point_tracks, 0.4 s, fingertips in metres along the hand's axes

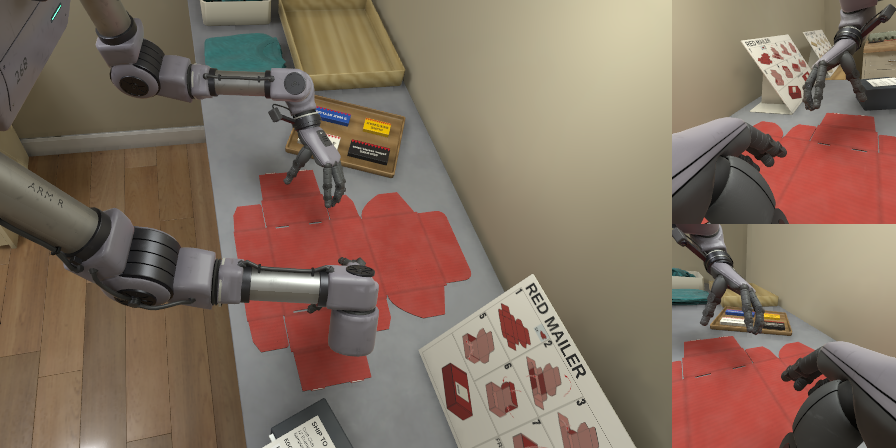R -12 121 991, -44 22 87, 56 -69 46, 96, tips 15 -12 123, 26 105 124, 5 106 125, -16 106 122, -40 102 103. L -60 -75 1127, -29 86 42, -83 -44 33, 96, tips 15 12 123, 26 -105 124, 5 -106 125, -16 -106 122, -40 -102 103. Base. Camera 986, 12 -58 -80
0: (358.5, 277.0, 0.886)
1: (311.7, 307.0, 0.964)
2: (345.2, 263.3, 1.017)
3 thumb: (0.015, -0.012, 0.123)
4 index: (0.026, 0.105, 0.124)
5 middle: (0.005, 0.106, 0.125)
6 ring: (-0.016, 0.106, 0.122)
7 little: (-0.040, 0.102, 0.103)
10: (323.2, 139.9, 1.076)
11: (287.4, 178.9, 1.146)
12: (329.7, 200.6, 1.108)
13 thumb: (0.015, 0.012, 0.123)
14 index: (0.026, -0.105, 0.124)
15 middle: (0.005, -0.106, 0.125)
16 ring: (-0.016, -0.106, 0.122)
17 little: (-0.040, -0.102, 0.103)
base: (0.000, 0.000, 0.000)

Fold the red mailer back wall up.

0: (358.3, 276.6, 0.887)
1: (311.6, 306.6, 0.965)
2: (345.1, 262.9, 1.018)
10: (323.1, 139.5, 1.077)
11: (287.3, 178.4, 1.147)
12: (329.6, 200.2, 1.109)
base: (0.002, -0.020, 0.041)
